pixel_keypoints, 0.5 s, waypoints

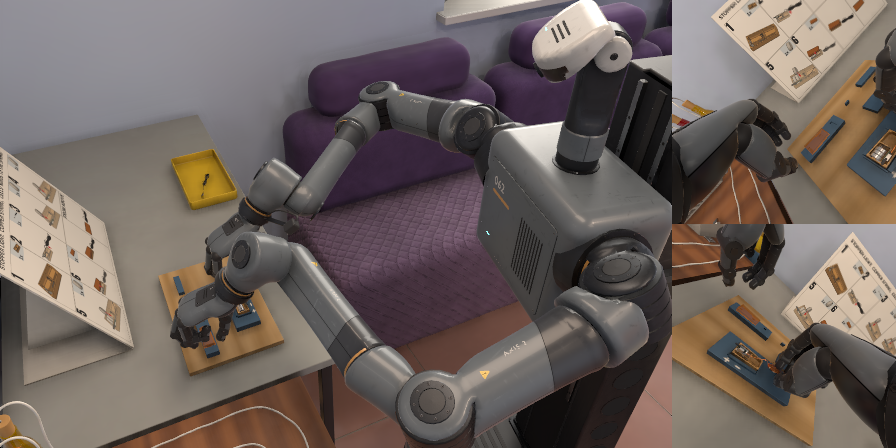R -208 105 1173, -5 77 64, -90 25 -37, 5, tips 17 37 123, 25 58 124, 6 58 124, -14 43 56. L -225 194 1026, -1 76 65, 99 -7 10, 29, tips 17 -24 123, 26 -70 125, 6 -69 125, -13 -40 67. Base. Camera 866, -2 -78 -62

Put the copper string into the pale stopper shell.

R390511503399576502391581503t501508498i500496499m500496498r500500500 L361593500384662500359666500t500500500i500500500m500501500r500500500 B500500500
